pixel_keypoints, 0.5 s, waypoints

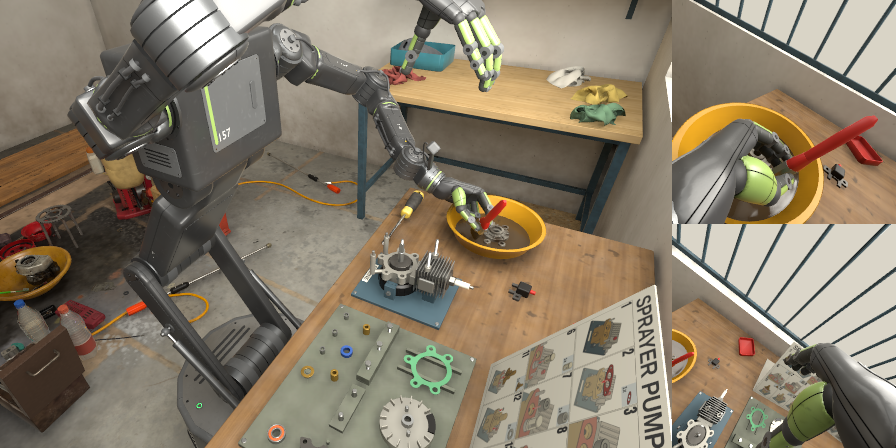R 154 -213 600, 2 80 60, 87 28 -40, 96, tips 15 -12 123, 21 106 124, 4 106 125, -13 107 122, -28 104 102. L 327 3 975, 23 89 -38, -97 17 -19, 7, tips 13 -40 123, 22 -61 124, 4 -62 125, -11 -43 56, -22 -42 51. Base. Camera 1476, -2 -80 -60

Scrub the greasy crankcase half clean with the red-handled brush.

R622134500 L642406456650483486659481485t503466480i498520491m501518490r501501501l501500500 B500500500
